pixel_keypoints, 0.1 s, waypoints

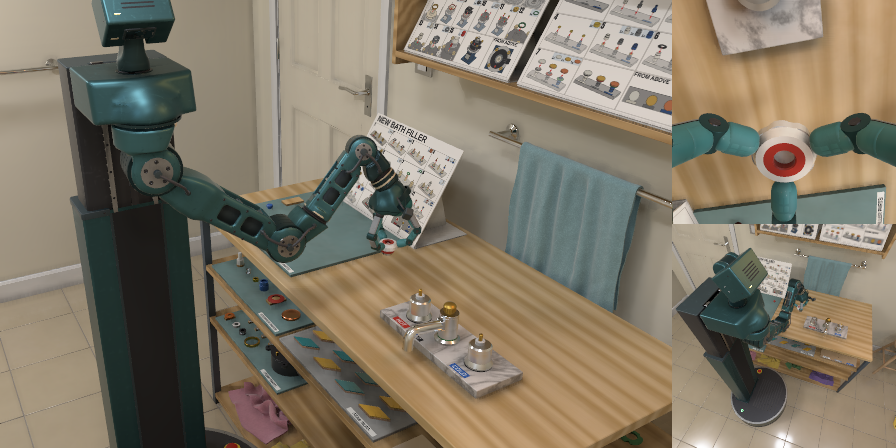R 123 51 1662, -1 91 42, -99 -8 14, 39, tips 0 -27 137, 24 14 137, -24 14 137. Base. Camera 899, 1 -91 -42

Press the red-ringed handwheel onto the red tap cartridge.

R558466489565538490546535489t500522485i474483479m526485480 B500500500
